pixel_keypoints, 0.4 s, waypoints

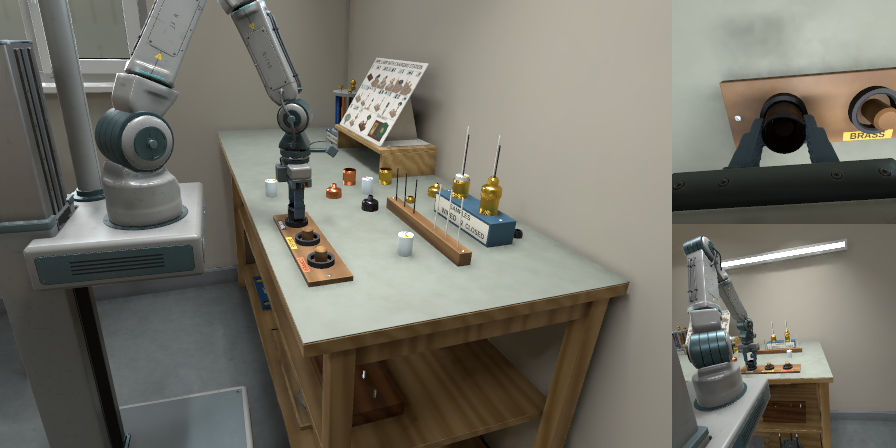R -96 -34 1063, -2 92 39, 32 38 -87, 41. Base. Camera 432, 2 -92 -39

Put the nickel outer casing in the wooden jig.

R459413504458478500462489509 B500500500
